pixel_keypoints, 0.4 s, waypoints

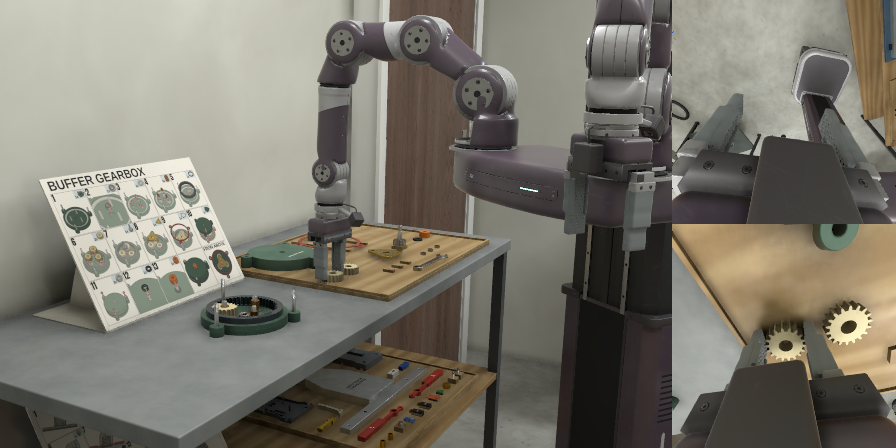R -14 105 1751, -1 98 20, 64 -15 76, 47. L 340 10 1007, -1 98 20, -42 -19 89, 94. Base. Camera 483, 1 -98 -20

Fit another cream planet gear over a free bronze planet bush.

R493478498484562500501554496 L772370500733498500798525500 B500500500
